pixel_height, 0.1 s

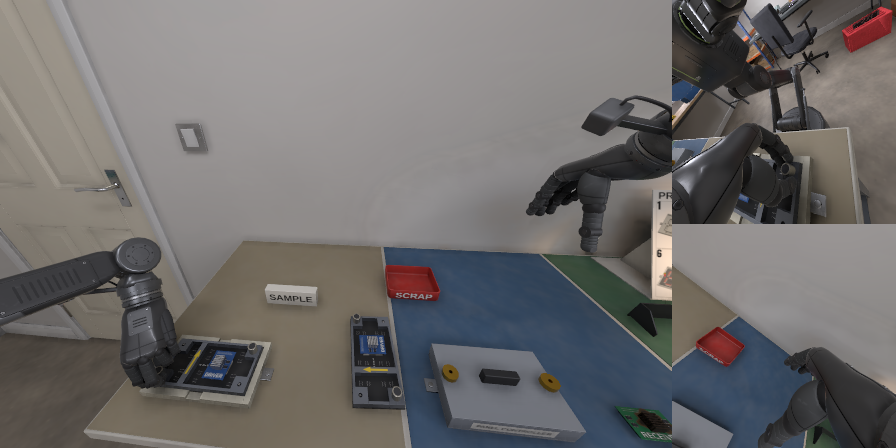R 369 189 334, 0 100 0, 10 0 100, 96, tips 15 -12 123, 21 106 124, 4 106 125, -13 107 122, -28 104 102. L -354 457 252, -1 100 0, -48 0 88, 18, tips 14 -28 124, 24 -61 126, 6 -61 124, -10 -43 56, -22 -42 51. Base. Camera 500, -1 48 88, 100 1 0

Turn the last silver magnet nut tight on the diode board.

R558223310 L156370043500444500501t500499500i500498500m500498501r500501502l500502502 B500500500
